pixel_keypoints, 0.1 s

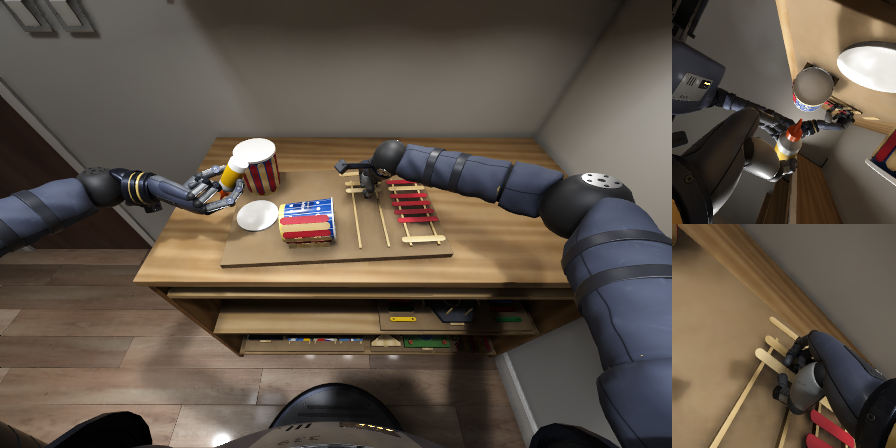R 85 -97 733, 0 62 78, -14 -78 61, 4, tips 18 33 106, 18 61 107, 7 43 72, -10 40 63, -21 39 57. L -216 -95 509, 76 -58 29, -63 -76 14, 29, tips 15 -23 125, 24 -67 125, 6 -69 126, -10 -43 55, -22 -42 50. Base. Head 1 50. Camera 522, 0 -64 -77

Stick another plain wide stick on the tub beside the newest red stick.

R533388460529444469528439462t500505498i501496498m500500497r500500497l501500498 L341479499391421497400440501t500490498i499505499m500505499r500500500l500500500 E499500
